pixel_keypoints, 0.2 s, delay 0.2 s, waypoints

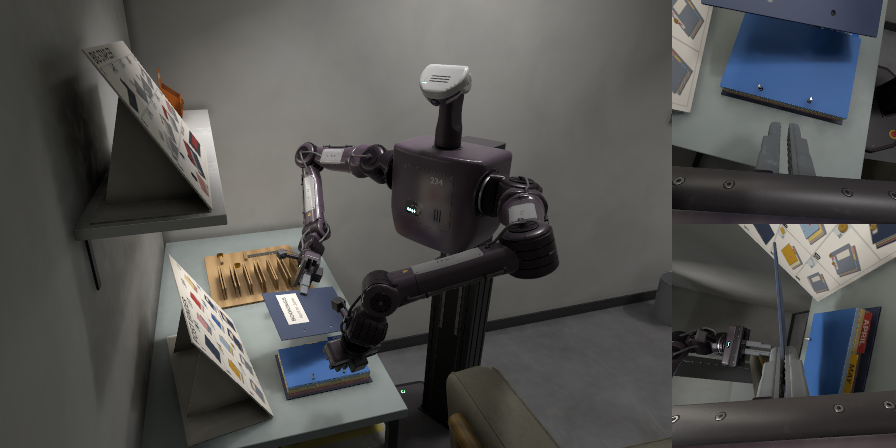R -91 192 1273, -6 56 -83, -34 77 54, 3. L 12 322 1055, -23 59 77, 90 -18 40, 7. Base. Camera 834, 0 -92 -40

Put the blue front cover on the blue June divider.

R490601475481640474480646470 L519678499510704501498711498 B500500500
